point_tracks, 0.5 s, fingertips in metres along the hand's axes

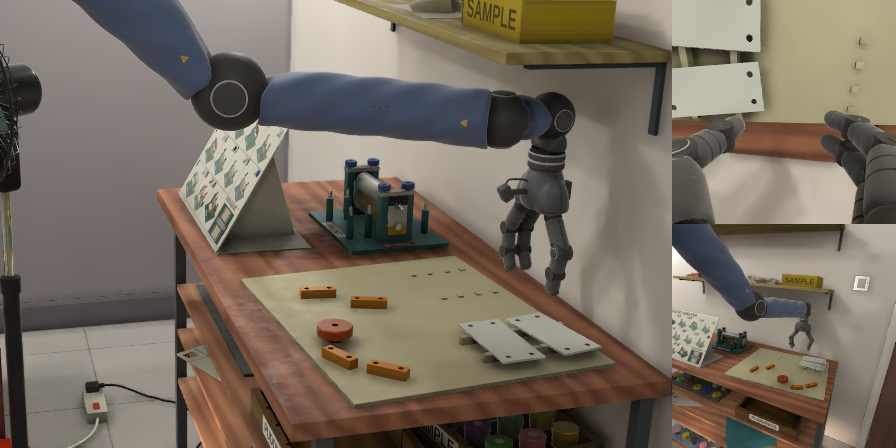R 334 77 1831, -4 95 30, -35 -30 89, 90, tips 0 -57 177, 15 56 178, -15 56 178. Base. Camera 1464, 4 -95 -30
0: (541.2, 200.6, 1.794)
1: (551.4, 280.5, 1.782)
2: (517.6, 258.3, 1.880)
3 thumb: (0.000, -0.057, 0.177)
4 index: (0.015, 0.056, 0.178)
5 middle: (-0.015, 0.056, 0.178)
base: (0.000, 0.000, 0.000)

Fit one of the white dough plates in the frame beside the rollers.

0: (564.0, 232.5, 1.707)
1: (592.1, 323.3, 1.670)
2: (523.4, 286.4, 1.815)
3 thumb: (0.000, -0.091, 0.177)
4 index: (0.015, 0.088, 0.179)
5 middle: (-0.015, 0.088, 0.179)
